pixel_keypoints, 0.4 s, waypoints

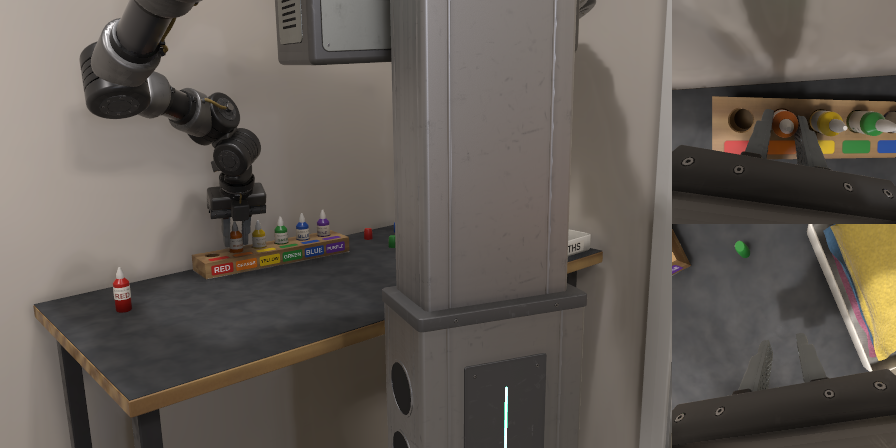R 219 -48 1450, -3 91 42, 93 -12 34, 30. L -207 31 1482, -10 80 59, 94 -11 31, 27. Base. Camera 425, -4 -97 -23

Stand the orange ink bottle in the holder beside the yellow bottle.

R612379500 L401453501410522500391526502 B500500500
